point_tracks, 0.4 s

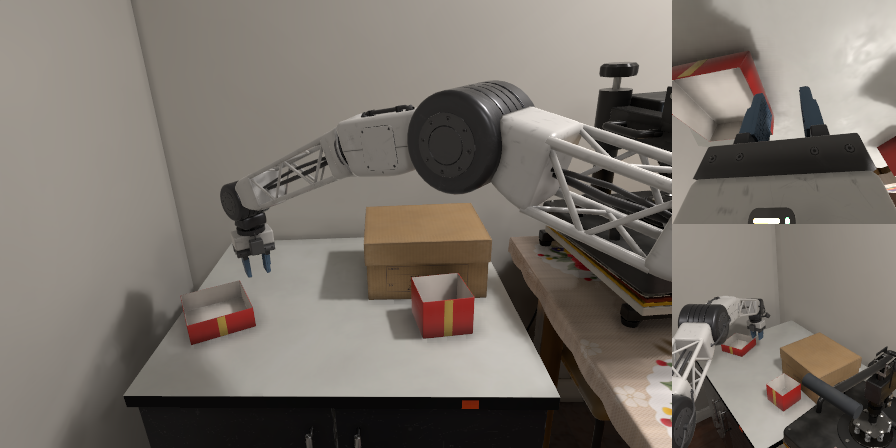R -200 112 1147, 8 92 37, 92 -22 34, 37. Camera 611, -7 -92 -37
0: (249.3, 223.4, 1.102)
1: (245.3, 269.9, 1.137)
2: (267.3, 264.2, 1.157)

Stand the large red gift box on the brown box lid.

0: (239.8, 228.9, 1.069)
1: (235.6, 276.5, 1.104)
2: (258.4, 270.7, 1.124)
